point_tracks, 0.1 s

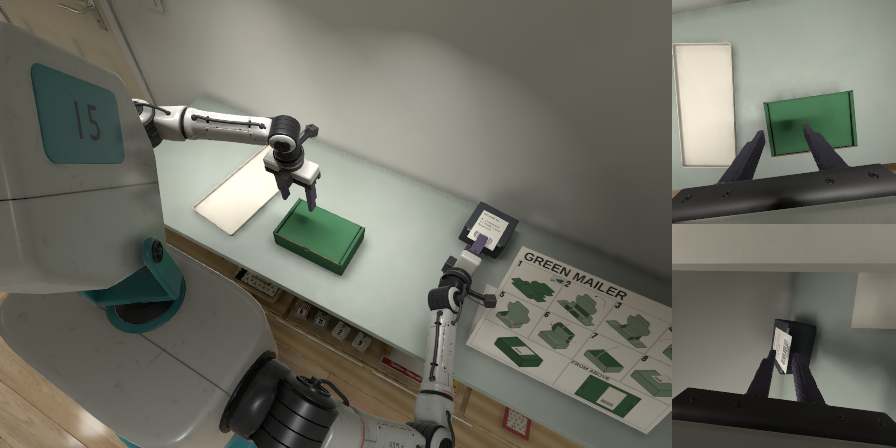R 385 56 1041, 55 -45 71, -21 75 63, 30. L -100 -64 1038, 3 48 88, 88 40 -25, 70. Base. Camera 1776, 2 -56 -83
0: (463.7, 267.2, 0.957)
1: (482.0, 237.0, 1.026)
2: (473.8, 250.2, 1.057)
10: (292.1, 172.4, 0.933)
11: (312.5, 205.6, 1.027)
12: (283.6, 192.7, 1.050)
base: (0.000, 0.000, 0.000)

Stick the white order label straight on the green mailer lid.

0: (464.9, 264.7, 0.974)
1: (483.6, 233.9, 1.038)
2: (475.8, 246.6, 1.071)
